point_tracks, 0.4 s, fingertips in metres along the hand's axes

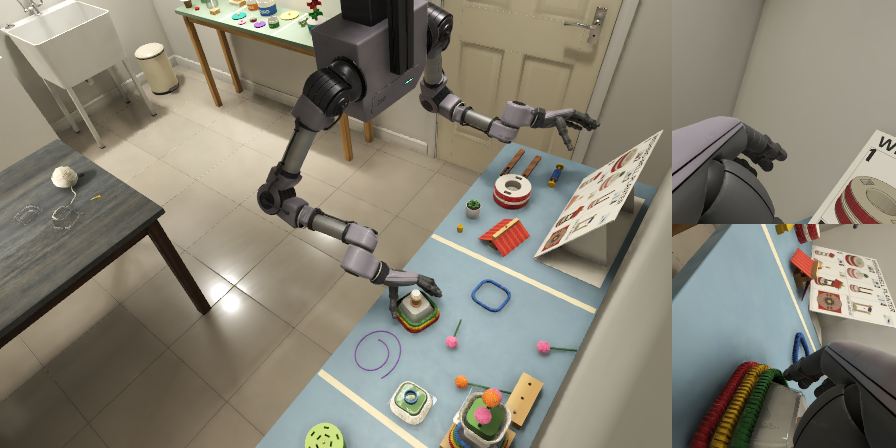R 224 228 1275, 42 89 17, 87 -45 20, 96, tips 15 -19 119, 26 111 122, 5 114 121, -17 113 118, -41 108 99. L 788 -282 1439, 65 75 -11, -76 64 -15, 96, tips 15 12 123, 26 -105 124, 5 -106 125, -16 -106 122, -40 -102 103. Base. Camera 1151, -13 -67 -73
0: (397.3, 266.2, 1.254)
1: (396.6, 313.2, 1.263)
2: (430.8, 293.5, 1.287)
3 thumb: (0.015, -0.019, 0.119)
4 index: (0.026, 0.111, 0.122)
5 middle: (0.005, 0.114, 0.121)
6 ring: (-0.017, 0.113, 0.118)
7 little: (-0.041, 0.108, 0.099)
10: (554.8, 107.9, 1.452)
11: (569.0, 146.0, 1.430)
12: (593.3, 124.0, 1.448)
13 thumb: (0.015, 0.012, 0.123)
14 index: (0.026, -0.105, 0.124)
15 middle: (0.005, -0.106, 0.125)
16 ring: (-0.016, -0.106, 0.122)
17 little: (-0.040, -0.102, 0.103)
base: (0.000, 0.000, 0.000)

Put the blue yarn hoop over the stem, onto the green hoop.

0: (395.5, 258.5, 1.237)
1: (394.8, 306.2, 1.246)
2: (429.5, 286.3, 1.270)
4 index: (0.027, 0.115, 0.120)
6 ring: (-0.017, 0.114, 0.118)
7 little: (-0.041, 0.109, 0.099)
10: (554.8, 107.9, 1.452)
11: (569.0, 146.0, 1.430)
12: (593.4, 124.0, 1.447)
